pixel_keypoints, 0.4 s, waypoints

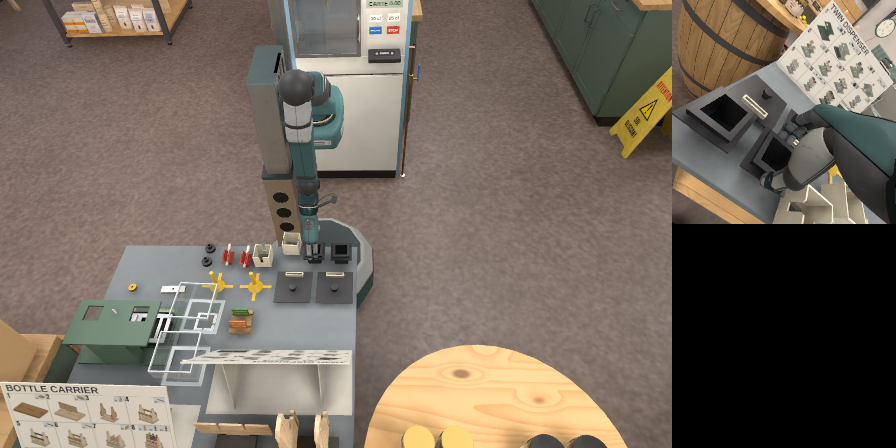R -77 87 1559, 3 64 76, -6 76 -64, 56, tips 15 9 124, 24 80 126, 7 81 125. Base. Camera 2067, -5 -64 -76

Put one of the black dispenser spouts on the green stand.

R475503500478526496476546504t502526496i499489498m499490498 B500500501
